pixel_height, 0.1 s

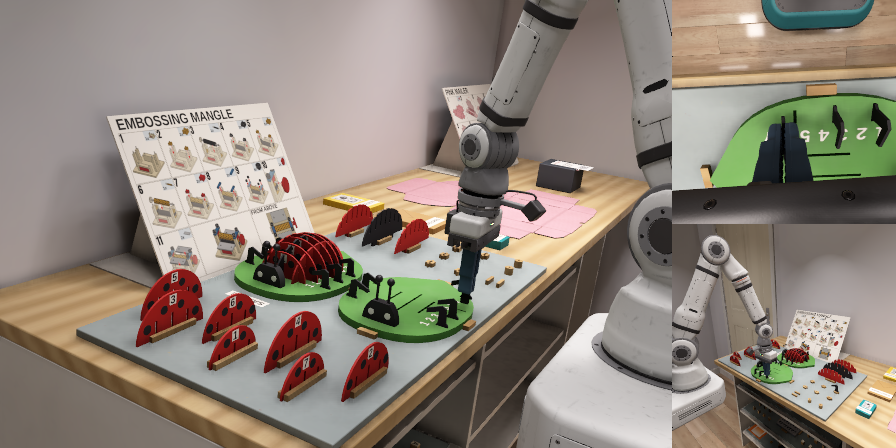R 247 394 1066, 0 100 0, -51 0 -86, 2. Base. Camera 459, 3 28 96, 100 -10 0

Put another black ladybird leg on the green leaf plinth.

R465286062500503500498 B500500500
